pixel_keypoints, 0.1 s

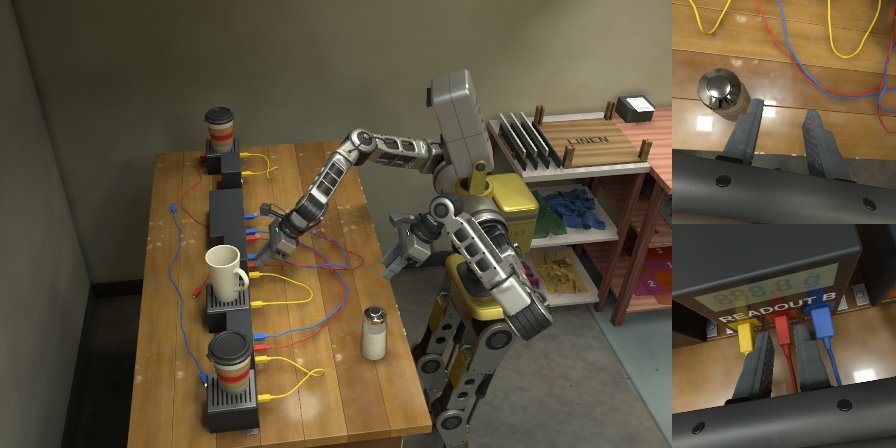R -203 96 1926, -65 65 39, -14 -61 78, 20. L 118 100 1673, -58 65 49, -2 -62 79, 36. Base. Camera 2411, 0 -79 -61

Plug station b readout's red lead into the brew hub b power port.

R458499497429549498430534498 L570520490533554490537587481
